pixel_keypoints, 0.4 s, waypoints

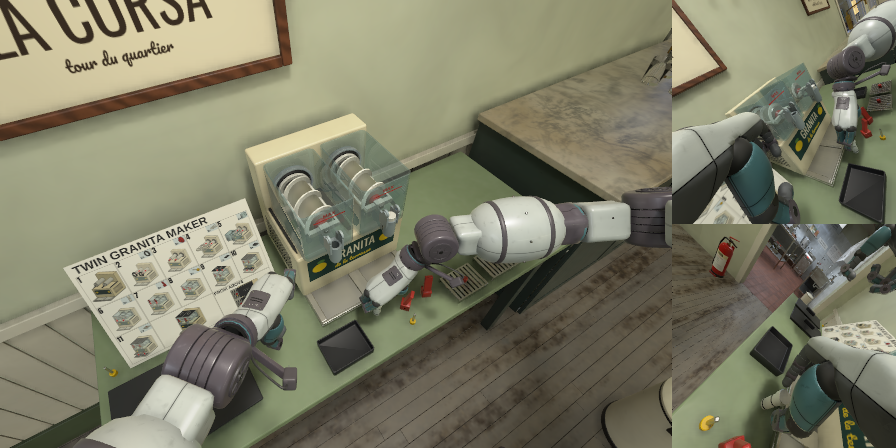R 113 206 883, -8 51 86, -87 39 -31, 25, tips 21 27 154, 22 89 155, 8 54 93. L -101 176 664, 8 45 89, -17 88 -43, 28, tips 24 -24 133, 25 -92 135, 8 -54 92. Base. Camera 869, -2 -66 -75

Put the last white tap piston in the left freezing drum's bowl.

R551591499547610498535618501t500506500i501494500m500500500 L433608500445651498451611502t500500500i500499500m500500500 B500500500
